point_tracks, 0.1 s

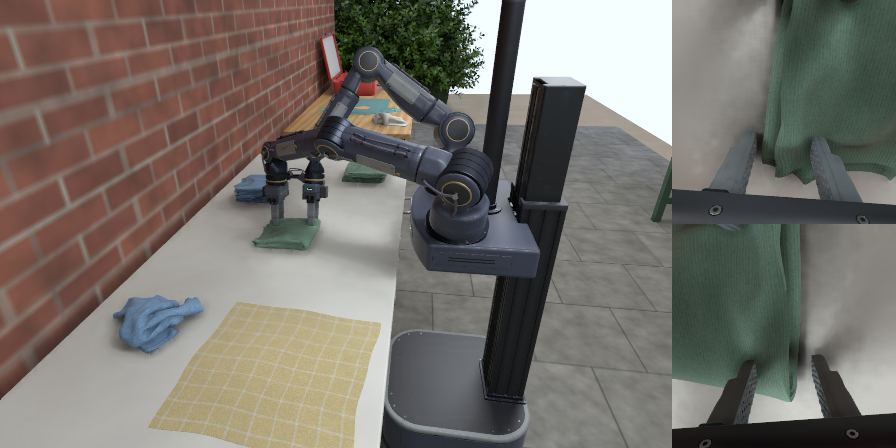R -74 -10 1413, -3 99 15, 18 -14 97, 46. L -190 -13 1436, 0 96 29, -18 29 -94, 45. Base. Camera 1457, -3 -89 -46
0: (312.8, 182.8, 1.395)
1: (309.7, 221.3, 1.381)
2: (314.4, 218.5, 1.445)
10: (275.9, 183.2, 1.401)
11: (274.2, 221.8, 1.405)
12: (280.3, 216.3, 1.466)
base: (0.000, 0.000, 0.000)

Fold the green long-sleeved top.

0: (312.5, 184.1, 1.393)
1: (310.6, 221.8, 1.398)
2: (312.4, 220.7, 1.423)
10: (275.5, 185.0, 1.399)
11: (275.5, 222.1, 1.420)
12: (278.2, 219.7, 1.446)
